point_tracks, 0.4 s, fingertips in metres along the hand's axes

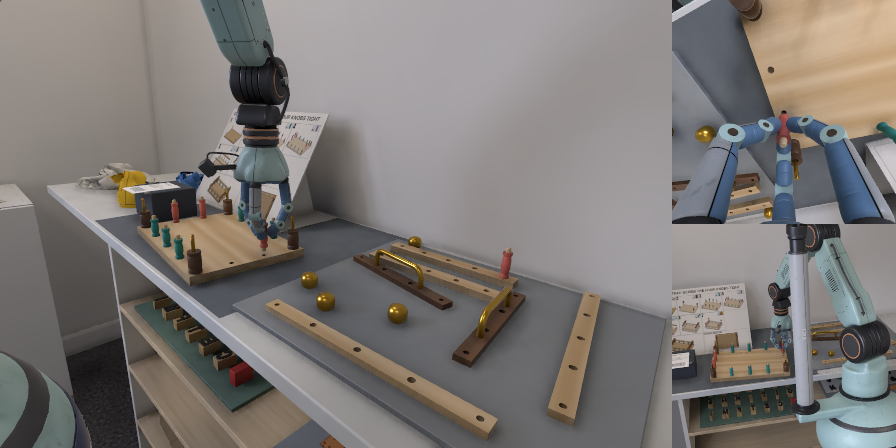R -131 10 689, -3 96 29, 10 -29 95, 9, tips 0 -13 146, 11 6 146, -11 6 146. Base. Camera 284, 3 -95 -30
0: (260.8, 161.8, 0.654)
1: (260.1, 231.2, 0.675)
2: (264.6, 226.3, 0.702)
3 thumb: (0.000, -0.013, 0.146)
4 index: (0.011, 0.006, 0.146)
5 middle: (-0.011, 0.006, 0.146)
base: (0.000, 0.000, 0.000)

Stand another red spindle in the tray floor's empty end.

0: (261.1, 163.5, 0.654)
1: (261.1, 231.9, 0.680)
2: (264.2, 228.5, 0.699)
3 thumb: (0.000, -0.002, 0.141)
4 index: (-0.004, -0.002, 0.138)
5 middle: (0.002, -0.001, 0.139)
